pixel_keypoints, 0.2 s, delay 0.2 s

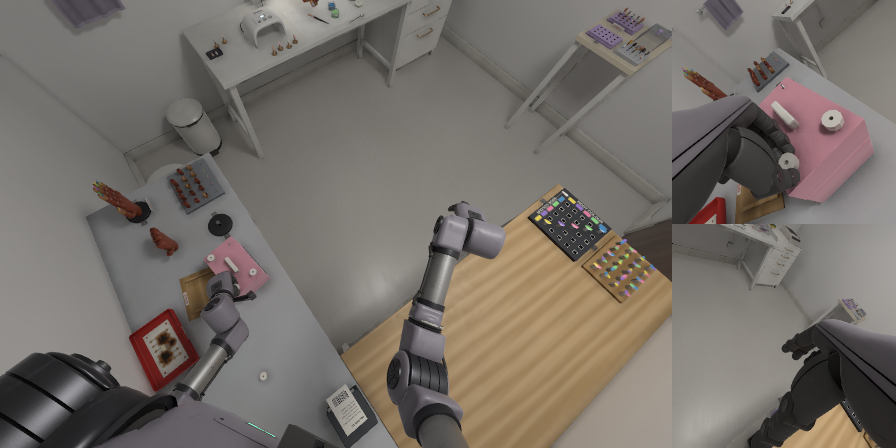R 337 7 788, 0 36 93, 38 -86 34, 96, tips 15 -12 123, 26 105 124, 5 106 125, -16 106 122, -40 102 103. L -342 212 904, -1 37 93, 52 79 -31, 16, tips 15 -29 124, 22 -59 126, 5 -60 125, -12 -41 57, -27 -39 52. Base. Camera 1052, 0 -36 -93

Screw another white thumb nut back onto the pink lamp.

R631477500607528500617478500 L385584499398597501400587498t501486496i499508497m500506497r500500500l500500499 B500500500
